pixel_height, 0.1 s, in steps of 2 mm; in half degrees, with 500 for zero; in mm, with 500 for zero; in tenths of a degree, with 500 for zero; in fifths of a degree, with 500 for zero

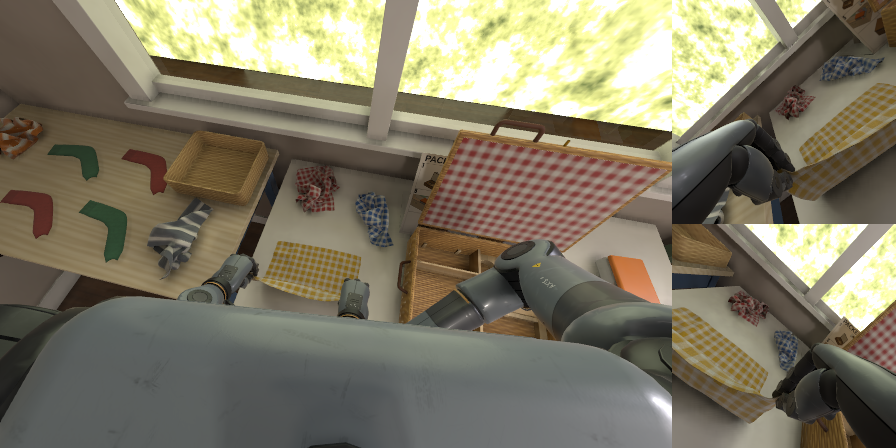R 39 690 131, 8 99 11, 23 -13 97, 0, tips 16 46 122, 24 53 126, 6 47 123, -14 43 56. L -238 688 190, -2 99 12, -22 11 -97, 0, tips 14 -43 122, 24 -54 124, 6 -51 122, -14 -43 57. Base. Head 6 63. Camera 1601, 0 89 46, 100 0 0

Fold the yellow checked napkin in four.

R348302449499500500500t506530483i498478490m500487491r500499501 L250280450t507470484i499517492m500512493r500500500 B500500500
